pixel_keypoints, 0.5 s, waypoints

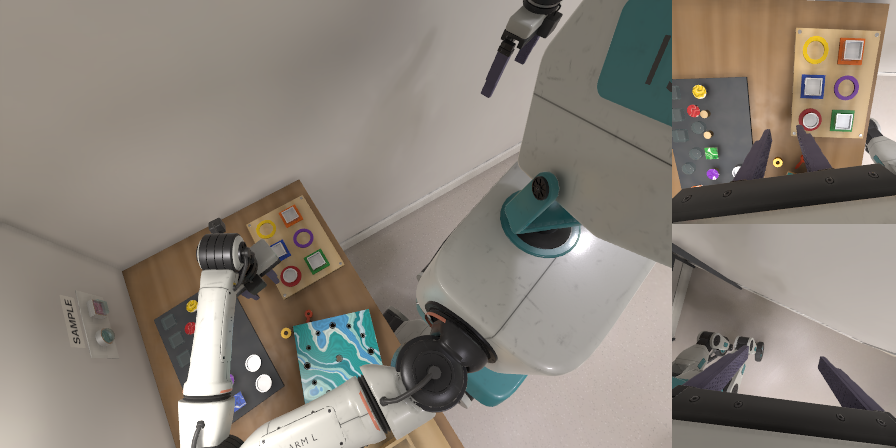R 399 -354 788, 6 39 92, 70 -67 24, 128. L -165 143 769, 6 38 92, 76 -61 20, 46. Base. Camera 835, -6 -39 -92

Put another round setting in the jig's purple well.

R690204500648302500684249500 L392694435423678447400714441
